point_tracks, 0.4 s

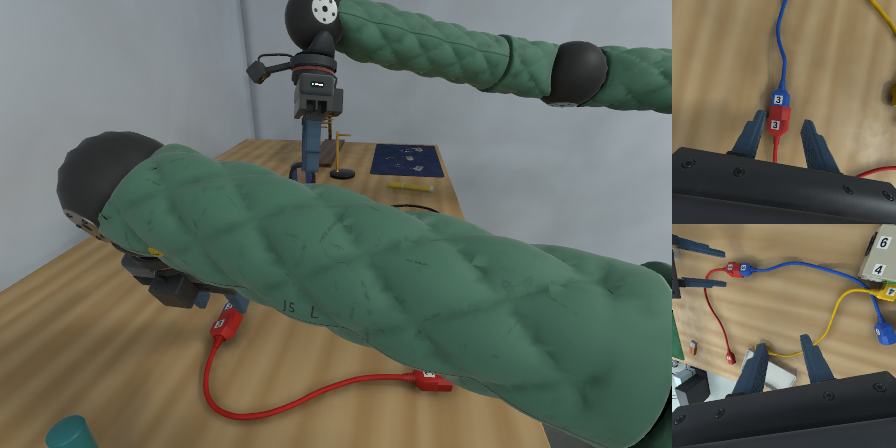R -41 -93 548, -5 99 16, -18 -17 97, 40. L -146 96 446, 10 60 79, 98 7 -18, 44. Camera 351, -1 -89 -46
0: (311.8, 82.1, 0.528)
1: (311.1, 163.2, 0.519)
2: (306.8, 163.0, 0.577)
10: (176.7, 247.3, 0.350)
11: (243.8, 301.7, 0.440)
12: (196.8, 296.2, 0.451)

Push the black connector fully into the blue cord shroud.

0: (316.2, 88.2, 0.551)
1: (313.1, 166.5, 0.545)
2: (310.2, 164.9, 0.603)
10: (204.3, 227.3, 0.370)
11: (263.1, 290.5, 0.452)
12: (219.3, 282.3, 0.468)
